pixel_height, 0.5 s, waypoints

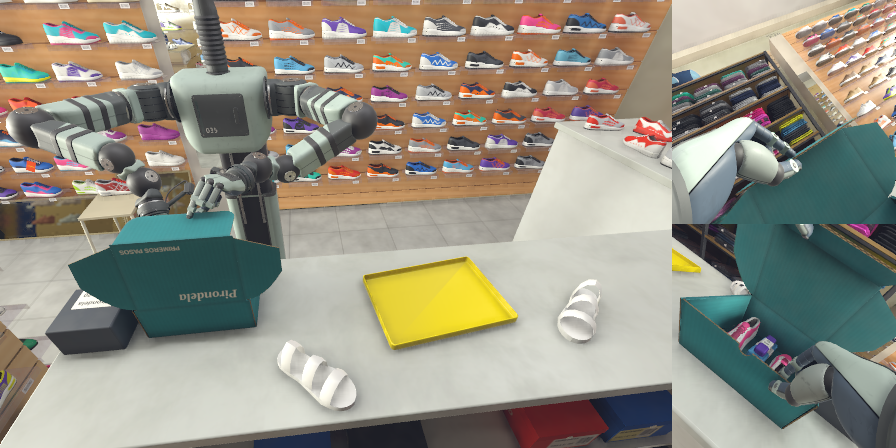R -361 509 553, 34 94 -6, 17 -13 -98, 0, tips 13 35 104, 14 45 105, 6 38 53, -9 36 47. L -274 347 503, -43 52 -74, -1 82 58, 0, tips 14 -30 104, 15 -47 106, 6 -38 53, -8 -36 47. Base. Camera 586, 0 59 81, 100 1 0

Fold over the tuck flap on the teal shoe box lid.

R183260072501499501501t500507497i502491496m500500500r500500500 L197233199511499504527t499516500i497475495m500501508r500502507 B501500500
